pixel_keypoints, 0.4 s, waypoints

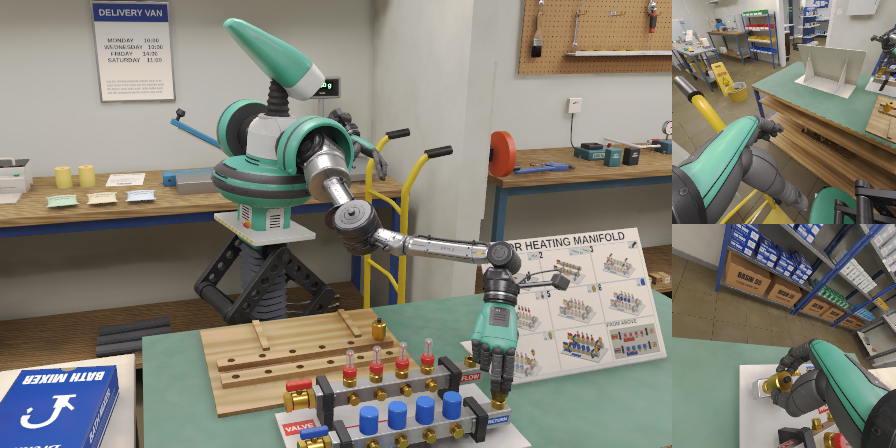R 296 282 1115, 0 95 31, -29 30 -91, 24, tips 16 28 124, 24 66 125, 6 67 125, -9 41 58, -21 40 53. L 85 -156 1953, -13 96 -23, -96 -6 27, 96, tips 15 12 123, 21 -106 124, 4 -106 125, -13 -107 122, -28 -104 102. Base. Camera 724, 1 -95 -31

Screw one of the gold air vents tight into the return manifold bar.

R669643500665727493660738507t500521493i498490497m500489496r500500499l500501498 L530372500 B500500500
